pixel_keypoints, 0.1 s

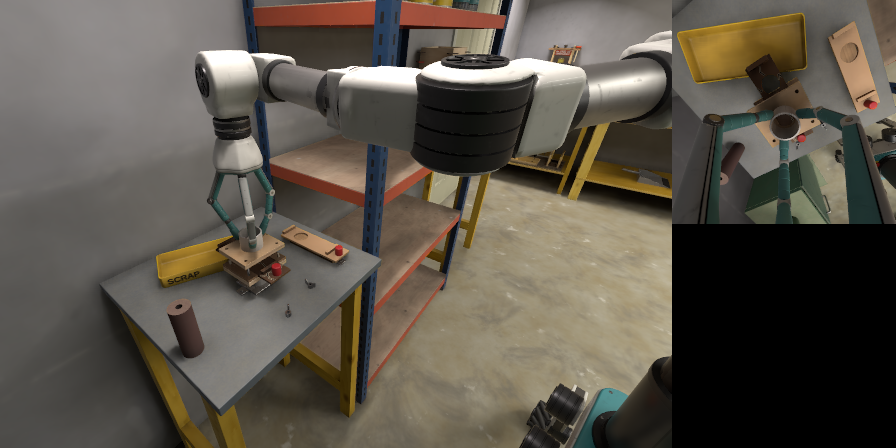R -174 24 645, -1 86 51, 99 8 -12, 39, tips 0 -24 199, 23 13 199, -24 14 199. Base. Camera 476, 0 -86 -51

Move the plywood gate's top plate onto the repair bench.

R399441421398525431420530428t500515496i478487492m522488493 B500500500
